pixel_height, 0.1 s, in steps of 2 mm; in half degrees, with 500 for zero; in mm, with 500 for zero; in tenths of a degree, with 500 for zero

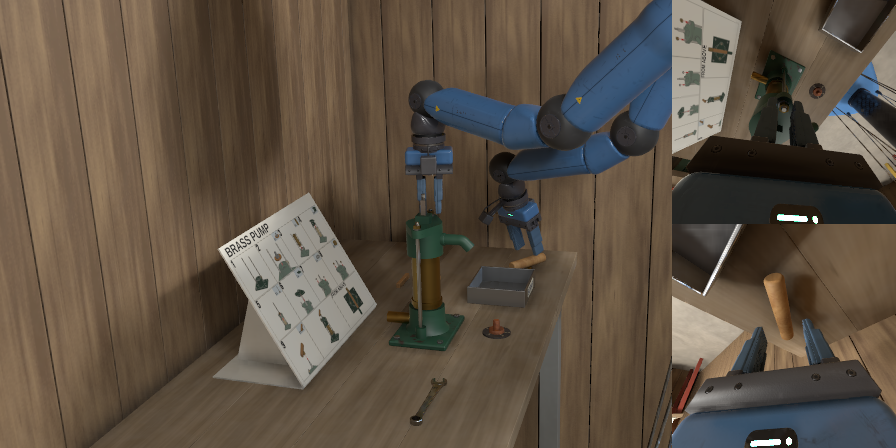R 435 649 1979, 29 94 19, -56 0 83, 52. L 168 455 1686, 0 100 0, 99 0 -14, 21. Base. Camera 1497, -2 27 96, 100 6 0

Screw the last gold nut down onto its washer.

L430206520500495500488 B500500500
